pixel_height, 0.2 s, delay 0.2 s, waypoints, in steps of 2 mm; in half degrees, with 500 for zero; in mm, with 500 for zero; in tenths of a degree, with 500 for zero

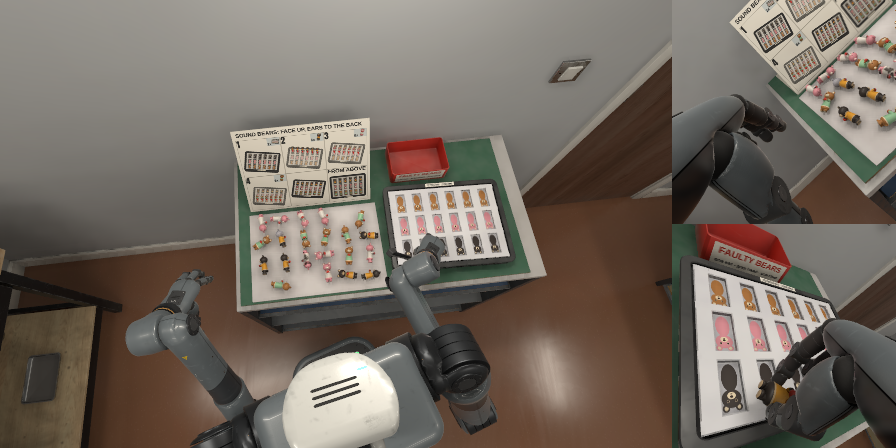R 253 1102 323, -1 100 1, 58 0 82, 8, tips 16 29 123, 25 62 125, 6 45 63, -13 42 57. L -361 982 162, 1 100 0, -6 0 -100, 96, tips 17 13 122, 29 -106 123, 6 -107 125, -18 -107 121. Base. Camera 2093, -1 93 36, 100 1 0

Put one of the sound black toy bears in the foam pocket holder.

R434249496500528500492t502510498i499490497m500500500r500499501 L201299556500498501500 B500500500
